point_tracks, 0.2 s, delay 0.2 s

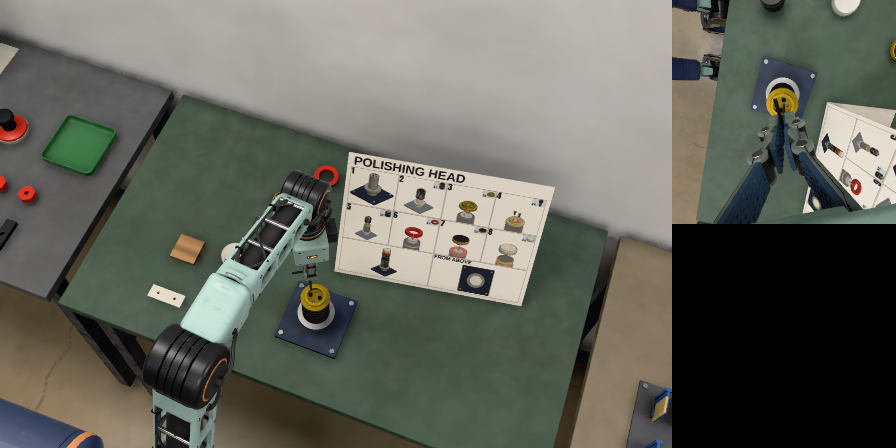R -50 88 1508, 0 48 88, -18 -86 47, 3. Base. Camera 1614, 0 -48 -88
0: (307.2, 240.2, 1.403)
1: (310.1, 274.4, 1.503)
2: (308.1, 263.7, 1.513)
base: (0.000, 0.000, 0.000)

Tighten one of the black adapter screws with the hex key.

0: (307.2, 239.9, 1.403)
1: (313.5, 271.2, 1.506)
2: (304.7, 266.2, 1.511)
